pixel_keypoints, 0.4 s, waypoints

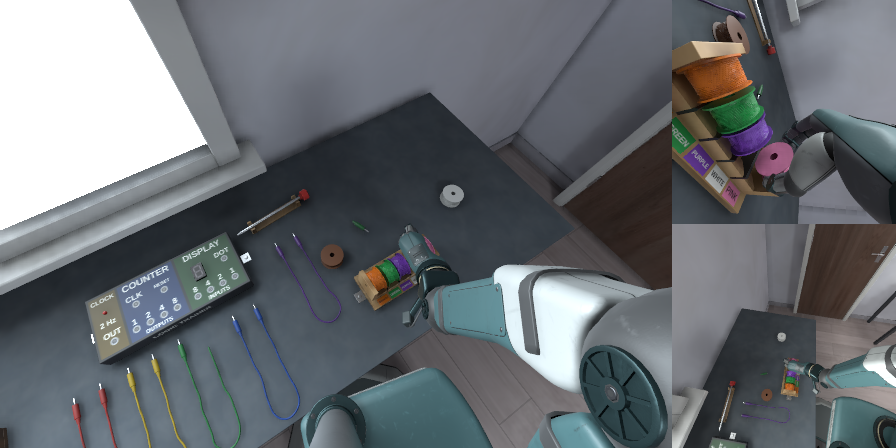R 194 58 715, 41 4 91, -49 -83 25, 43, tips 14 16 124, 21 74 125, 5 74 125. Base. Head 72 63. Camera 735, 0 -45 -89

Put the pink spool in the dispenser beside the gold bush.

R571544522587553522575527516t500501500m500500500 B500500500 E500500
